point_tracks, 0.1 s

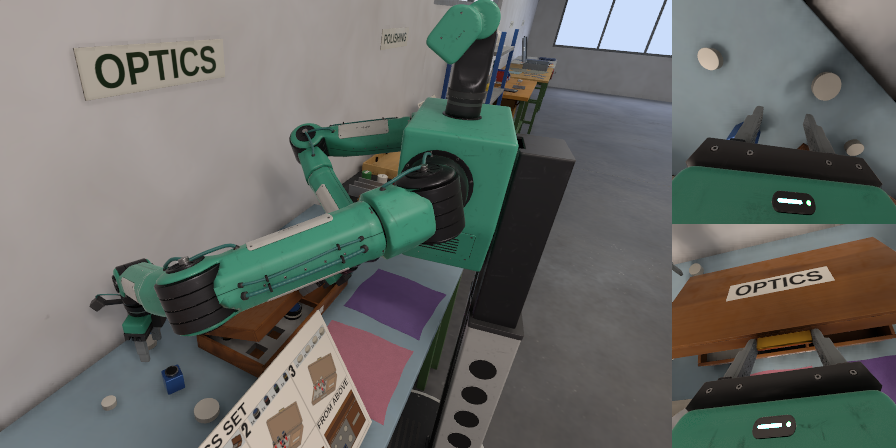R -63 160 1103, -62 49 61, 46 -40 79, 80. L -454 299 991, -6 87 49, 1 -49 87, 60. Base. Camera 829, 6 -87 -48
0: (339.6, 262.5, 1.030)
1: (302.4, 291.2, 1.064)
2: (321.0, 272.3, 1.143)
10: (141.3, 307.3, 0.933)
11: (156.3, 333.0, 1.026)
12: (143.0, 357.6, 0.956)
base: (0.000, 0.000, 0.000)

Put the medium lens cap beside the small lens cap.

0: (340.0, 261.9, 1.029)
1: (303.9, 289.8, 1.067)
2: (320.5, 272.9, 1.138)
10: (157.6, 295.3, 0.972)
11: (171.7, 321.2, 1.066)
12: (157.9, 343.8, 0.996)
